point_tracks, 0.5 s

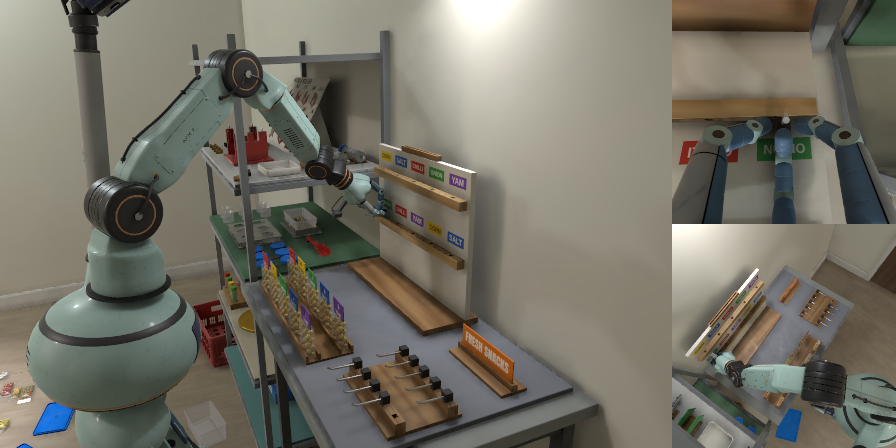R 136 -47 1496, 72 48 50, -6 -68 73, 22, tips 0 -25 147, 20 12 147, 8 -5 130. Base. Camera 636, -4 -95 -31
0: (352.6, 186.0, 1.435)
1: (382.2, 211.8, 1.480)
2: (380.4, 202.4, 1.511)
3: (0.000, -0.025, 0.147)
4: (0.020, 0.012, 0.147)
5: (0.008, -0.005, 0.130)
base: (0.000, 0.000, 0.000)

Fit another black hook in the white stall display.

0: (341.9, 174.4, 1.394)
1: (372.6, 201.4, 1.438)
2: (370.9, 191.9, 1.470)
